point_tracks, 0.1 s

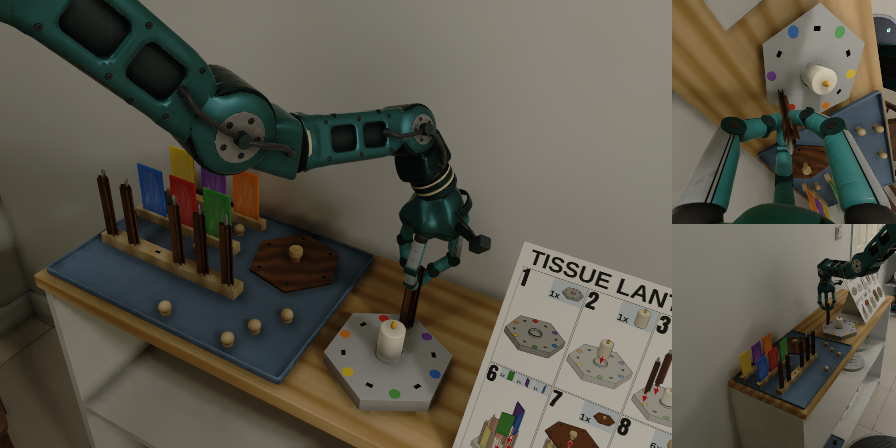R 123 80 850, -15 84 52, -99 -12 -11, 4, tips 0 -9 149, 11 7 152, -8 4 150. Base. Camera 668, 8 -82 -57
0: (435.0, 208.7, 0.788)
1: (423.0, 276.5, 0.851)
2: (407.9, 274.8, 0.849)
3: (0.000, -0.009, 0.149)
4: (0.011, 0.007, 0.152)
5: (-0.008, 0.004, 0.150)
base: (0.000, 0.000, 0.000)

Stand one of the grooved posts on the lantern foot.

0: (434.3, 211.7, 0.790)
1: (431.4, 279.9, 0.856)
2: (398.4, 276.4, 0.850)
3: (0.002, 0.013, 0.135)
4: (-0.031, -0.017, 0.105)
5: (0.026, -0.007, 0.123)
